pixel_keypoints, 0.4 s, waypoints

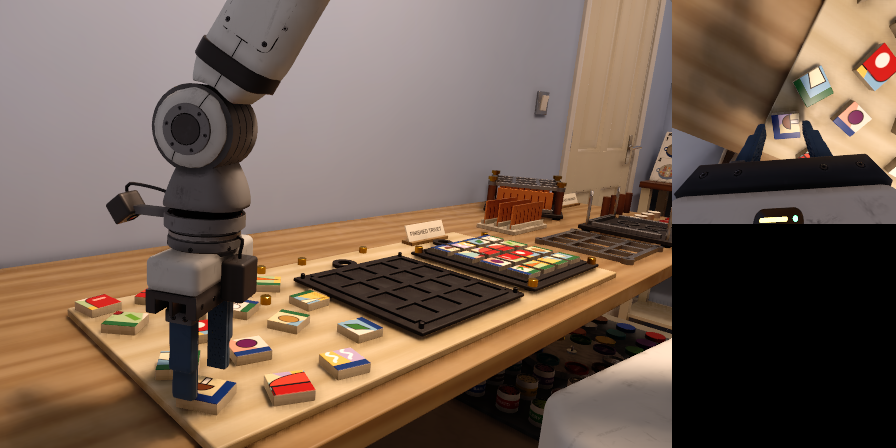R -125 136 499, -7 97 22, 26 -19 95, 52. Base. Camera 292, 6 -98 -21

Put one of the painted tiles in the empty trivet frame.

R373552513352760513388708512
